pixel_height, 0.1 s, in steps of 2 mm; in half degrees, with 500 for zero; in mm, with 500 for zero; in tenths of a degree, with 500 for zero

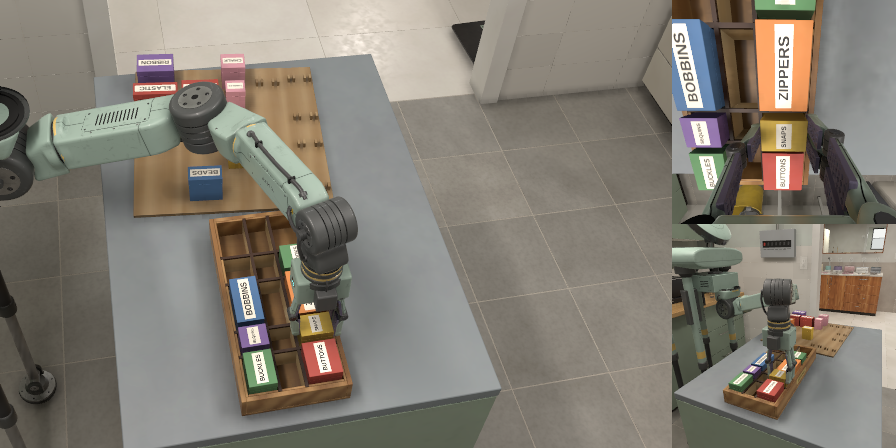R 62 1179 783, 0 100 0, 97 0 23, 53. Base. Camera 2136, 6 76 64, 100 -8 0

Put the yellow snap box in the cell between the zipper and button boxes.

R314324475500500500490 B500500500
